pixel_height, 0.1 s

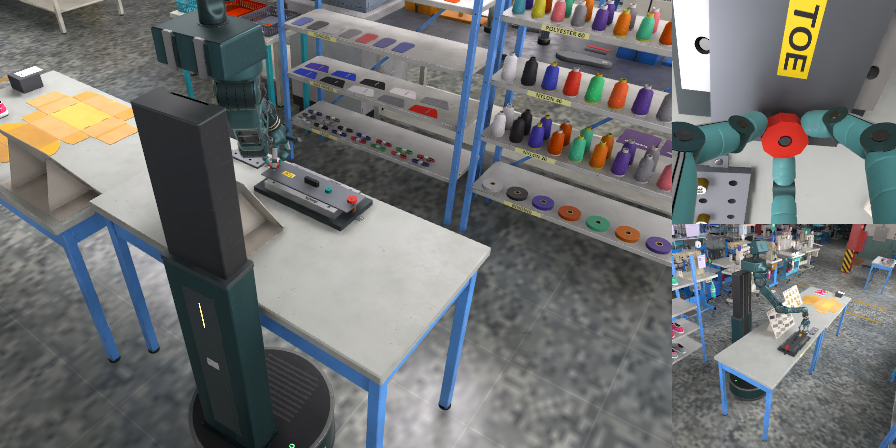R -238 1127 1784, -11 99 -6, -83 -12 -54, 29, tips 0 -23 152, 20 12 152, -20 11 152. Base. Camera 1204, -1 62 78, 100 1 0

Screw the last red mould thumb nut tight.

R273163077500556500485t500519491i477487487m525485486 B500500500
